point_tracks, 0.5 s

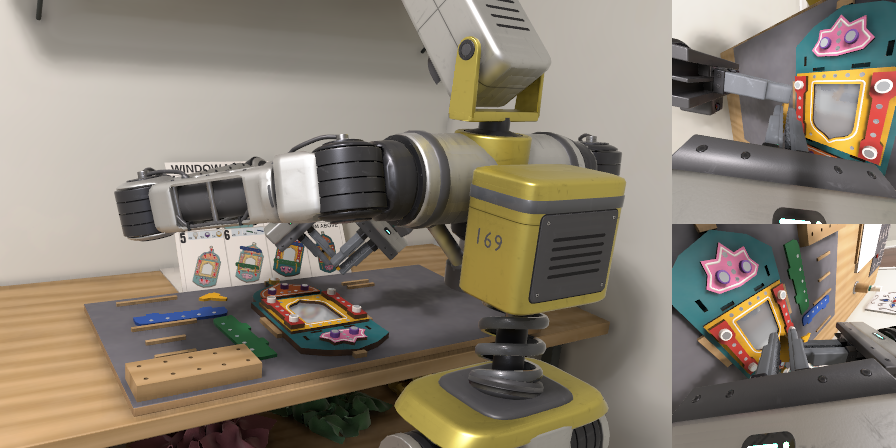R 9 75 1206, -74 67 4, -60 -63 -49, 13. L -15 62 1225, 64 70 31, -74 67 4, 5. Base. Camera 509, 7 -97 -25
0: (387.1, 220.0, 1.201)
1: (345.0, 268.0, 1.214)
2: (334.6, 257.5, 1.198)
10: (285.1, 211.1, 1.187)
11: (322.1, 259.6, 1.225)
12: (331.8, 250.8, 1.224)
base: (0.000, 0.000, 0.000)

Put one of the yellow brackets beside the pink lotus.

0: (387.4, 220.4, 1.201)
1: (347.0, 270.0, 1.218)
2: (332.6, 255.3, 1.195)
10: (284.9, 211.1, 1.187)
11: (322.9, 258.7, 1.225)
12: (330.7, 251.8, 1.224)
